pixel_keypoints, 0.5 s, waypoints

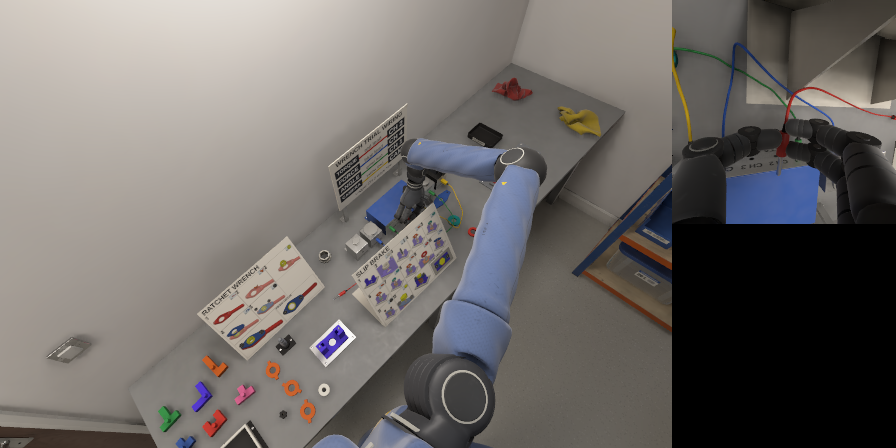R 307 -14 1534, 2 74 67, -76 45 -47, 3, tips 0 -14 158, 15 11 160, -15 13 161. Base. Camera 2245, -14 -51 -85

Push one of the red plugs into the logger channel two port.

R579477526574507526572508529t500517489i500487492m500483491 B500501501
